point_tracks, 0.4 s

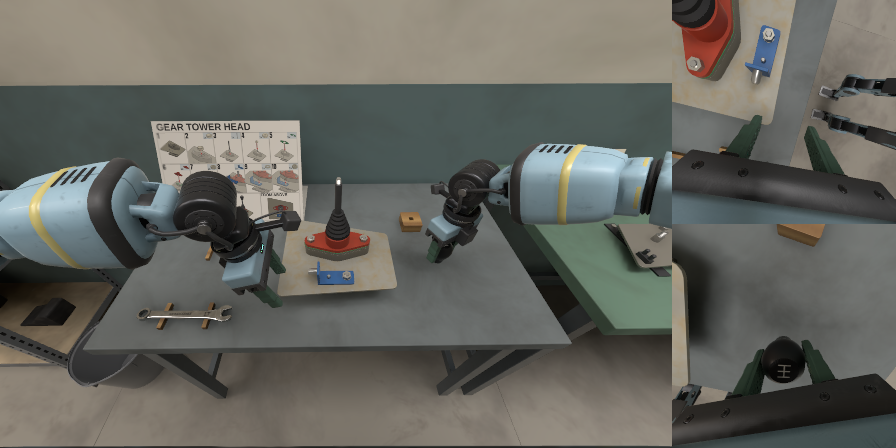R 256 69 618, -1 70 71, 87 -35 35, 49. L -111 114 475, 26 66 71, 5 72 -69, 60. Base. Head 0 46. Camera 1335, 0 -70 -72
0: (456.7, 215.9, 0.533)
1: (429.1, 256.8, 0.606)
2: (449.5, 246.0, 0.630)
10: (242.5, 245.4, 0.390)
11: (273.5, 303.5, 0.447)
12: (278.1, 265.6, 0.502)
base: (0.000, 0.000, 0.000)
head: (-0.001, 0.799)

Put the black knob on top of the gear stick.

0: (439.5, 185.2, 0.472)
1: (411.5, 234.2, 0.546)
2: (433.6, 224.6, 0.568)
10: (242.5, 245.5, 0.390)
11: (273.4, 303.5, 0.447)
12: (278.0, 265.6, 0.502)
